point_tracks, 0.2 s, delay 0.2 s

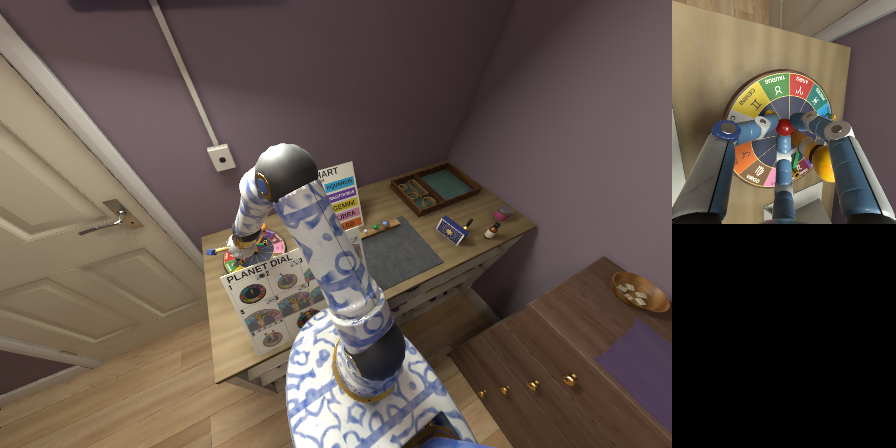R -354 109 819, -44 38 82, 6 -89 45, 16, tips 0 -16 146, 15 8 146, -14 7 146. Base. Camera 809, 0 -65 -76
0: (241.4, 242.6, 0.721)
1: (236.9, 257.4, 0.811)
2: (239.5, 248.1, 0.827)
3: (0.000, -0.016, 0.146)
4: (0.015, 0.008, 0.146)
5: (-0.014, 0.007, 0.146)
base: (0.000, 0.000, 0.000)

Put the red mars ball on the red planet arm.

0: (240.6, 243.1, 0.722)
1: (236.8, 255.8, 0.815)
2: (238.3, 250.4, 0.825)
3: (0.000, -0.008, 0.142)
4: (0.003, 0.001, 0.140)
5: (-0.004, 0.002, 0.141)
